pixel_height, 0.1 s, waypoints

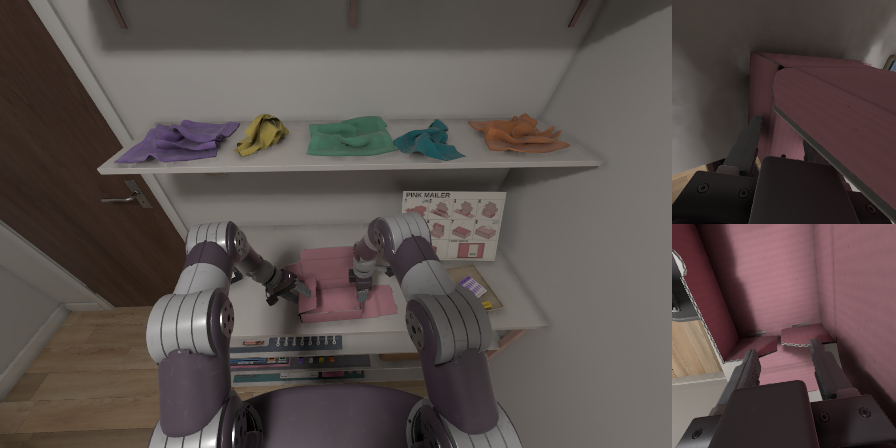R 89 788 470, 0 100 1, -7 -1 100, 61. L -122 781 442, 61 79 -3, 79 -61 5, 51. Base. Camera 861, 0 70 72, 100 0 0

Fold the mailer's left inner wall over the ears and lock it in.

R359290064498500500501 L303296070499500511500 B500500500
